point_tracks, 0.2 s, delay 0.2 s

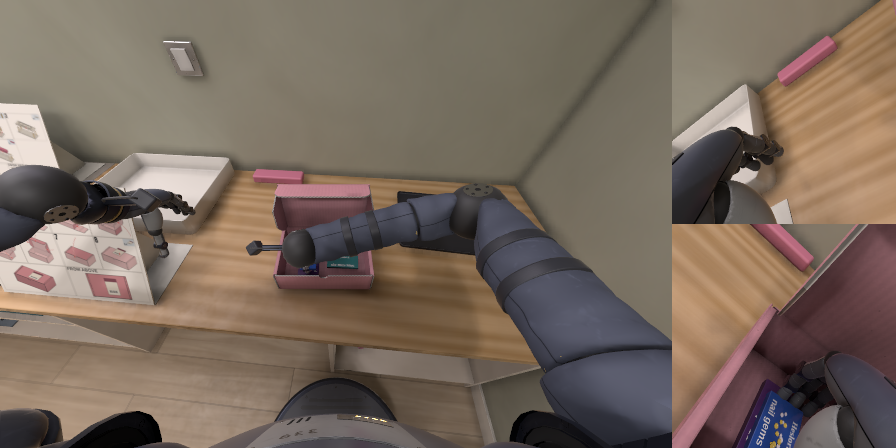R -80 96 639, 0 66 75, 0 -75 66, 55, tips 15 10 124, 21 79 125, 4 80 125, -13 78 122, -28 75 109. L -353 13 498, 0 66 75, 0 75 -66, 96, tips 15 12 123, 21 -106 124, 4 -106 125, -13 -107 121, -28 -105 102. Base. Head 0 49. Camera 1373, 0 -66 -75
0: (302.5, 229.9, 0.549)
1: (305.7, 268.3, 0.614)
2: (308.0, 246.0, 0.663)
3: (0.015, 0.010, 0.124)
4: (0.021, 0.079, 0.125)
5: (0.004, 0.080, 0.125)
6: (-0.013, 0.078, 0.122)
7: (-0.028, 0.075, 0.109)
10: (141.2, 186.8, 0.408)
11: (162.9, 250.7, 0.460)
12: (187.4, 210.3, 0.536)
13: (0.015, 0.012, 0.123)
14: (0.021, -0.106, 0.124)
15: (0.004, -0.106, 0.125)
16: (-0.013, -0.107, 0.121)
17: (-0.028, -0.105, 0.102)
base: (0.000, 0.000, 0.000)
head: (-0.001, 0.849)

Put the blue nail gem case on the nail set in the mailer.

0: (302.8, 230.4, 0.551)
1: (305.9, 269.9, 0.613)
2: (308.4, 245.5, 0.668)
3: (0.015, 0.005, 0.124)
4: (0.021, 0.083, 0.125)
5: (0.004, 0.084, 0.125)
6: (-0.013, 0.082, 0.122)
7: (-0.028, 0.079, 0.109)
10: (141.6, 186.7, 0.409)
11: (163.1, 250.5, 0.460)
12: (187.6, 210.3, 0.537)
14: (0.021, -0.107, 0.124)
15: (0.004, -0.107, 0.125)
16: (-0.013, -0.106, 0.121)
